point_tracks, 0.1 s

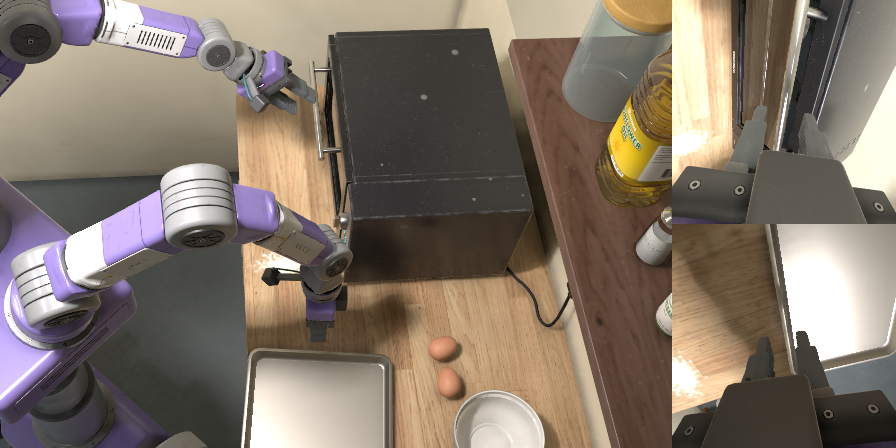R -33 188 1576, -7 64 77, 1 77 -64, 26. L -67 -231 1629, 63 32 70, 77 -37 -53, 36. Camera 1545, 6 -52 -85
0: (320.1, 288.4, 1.484)
1: (316.7, 316.4, 1.591)
2: (316.5, 337.9, 1.561)
10: (254.2, 70.6, 1.545)
11: (310.5, 92.6, 1.614)
12: (288.0, 105.9, 1.644)

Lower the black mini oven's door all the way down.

0: (319.1, 296.0, 1.501)
1: (316.4, 323.0, 1.608)
2: (315.6, 344.4, 1.578)
10: (265.2, 78.3, 1.566)
11: (321.1, 98.6, 1.634)
12: (299.1, 112.3, 1.664)
